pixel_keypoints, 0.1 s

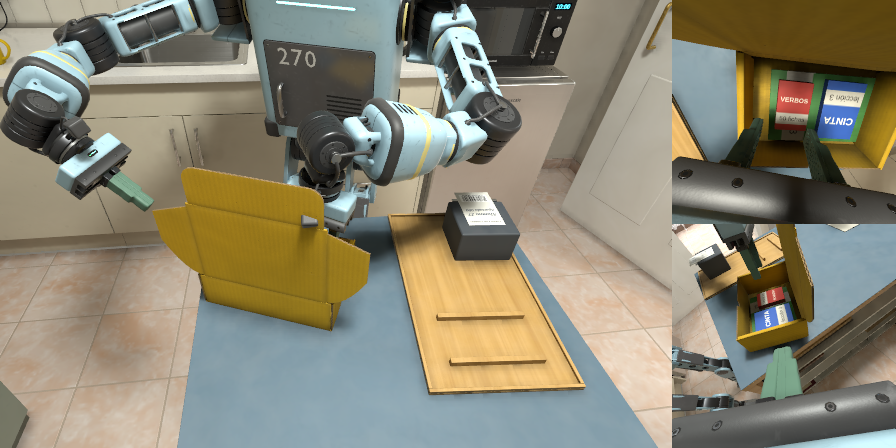R -333 -38 717, 74 63 26, -30 64 -71, 0. L -39 40 726, -11 76 64, -92 -32 22, 51. Base. Camera 612, 3 -77 -64

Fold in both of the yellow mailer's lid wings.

R241403487309465482301475482 L521446480486511484515542480
